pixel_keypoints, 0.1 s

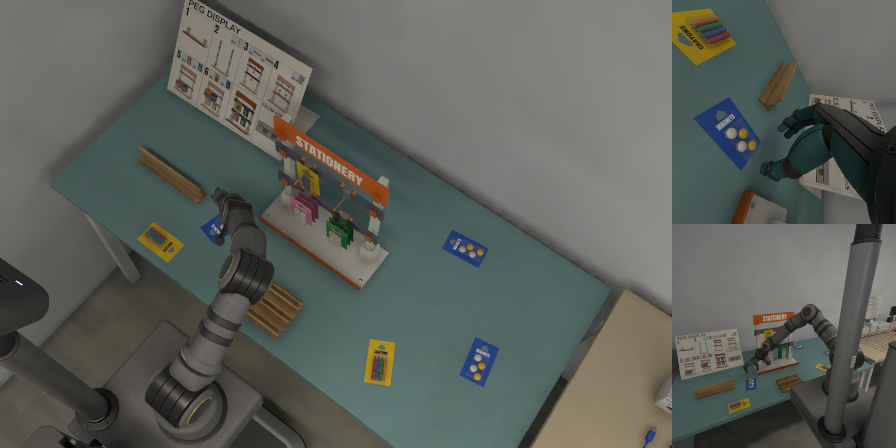R -273 -42 1788, 18 23 96, -67 -69 29, 48, tips 13 9 105, 20 69 105, 5 70 106. Base. Camera 2453, 4 -43 -90

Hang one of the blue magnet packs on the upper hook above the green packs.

R380453517399495513381465515t500500500i500501500m500500500 B500500500
